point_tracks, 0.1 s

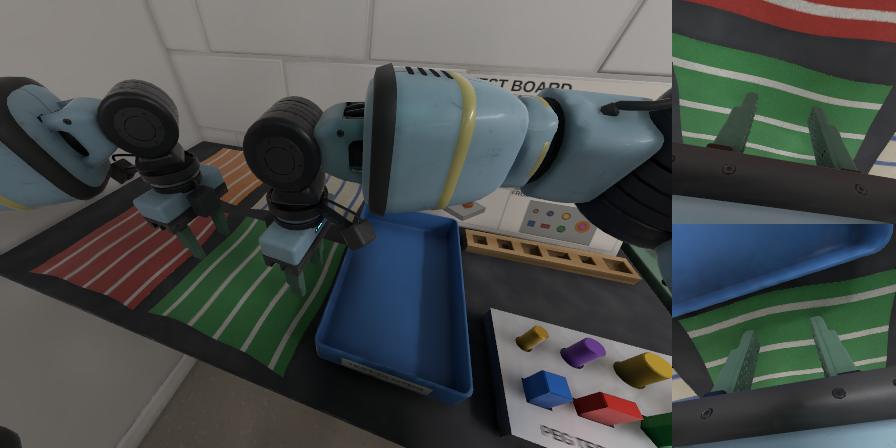R -44 76 364, -1 74 68, -37 63 -68, 51. L -224 28 414, 1 73 69, 36 -64 68, 50. Base. Head 6 43. Camera 361, 0 -73 -68
0: (299.2, 212.6, 0.283)
1: (316.4, 254.9, 0.388)
2: (295.7, 289.7, 0.340)
10: (178.2, 181.4, 0.331)
11: (223.3, 225.8, 0.437)
12: (194.6, 252.8, 0.390)
base: (0.000, 0.000, 0.000)
head: (0.098, 0.752)

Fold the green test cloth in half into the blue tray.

0: (300.2, 217.2, 0.288)
1: (316.8, 257.6, 0.393)
2: (296.5, 292.3, 0.345)
10: (180.2, 185.6, 0.336)
11: (224.4, 228.5, 0.442)
12: (196.3, 255.5, 0.395)
